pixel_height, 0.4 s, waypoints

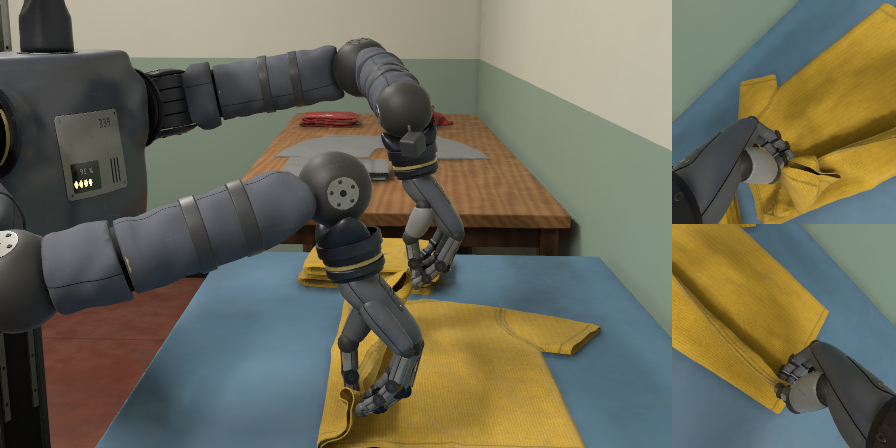R 23 387 862, -37 93 1, 93 37 -2, 0, tips 16 43 122, 21 58 125, 4 57 125, -12 53 122, -28 55 109. L 103 345 1148, -42 91 1, -91 -42 3, 0, tips 16 -55 118, 23 -56 125, 5 -51 124, -12 -49 122, -28 -52 109. Base. Camera 438, 0 23 97, 100 0 0

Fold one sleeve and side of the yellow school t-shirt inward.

R364402040500500513500t500510496i500491497m500497499r500500500l500500500 L425297062500500510500t504478485i497522489m499507496r500500500l500499500
